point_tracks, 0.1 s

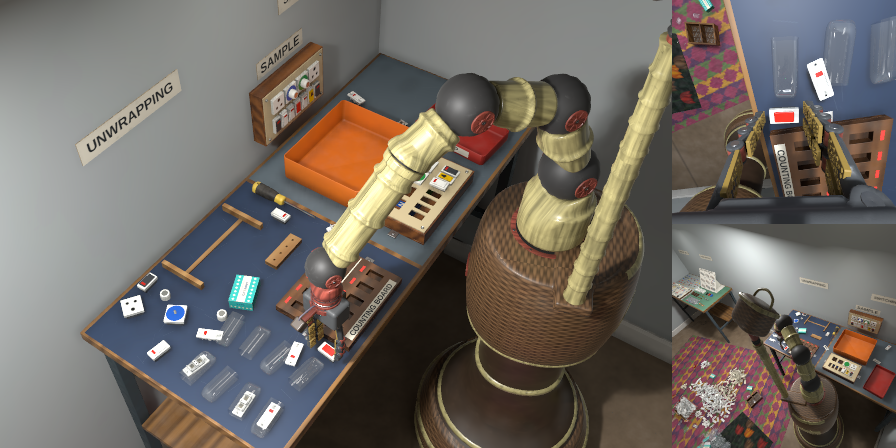R -20 270 1655, 0 66 75, -76 -49 43, 56. Base. Camera 1474, 0 -66 -75
0: (325.4, 312.7, 1.565)
1: (338.8, 353.1, 1.638)
2: (313.3, 334.2, 1.671)
base: (0.000, 0.000, 0.000)

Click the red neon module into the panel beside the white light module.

0: (325.3, 317.5, 1.580)
1: (338.5, 357.6, 1.652)
2: (313.3, 338.7, 1.686)
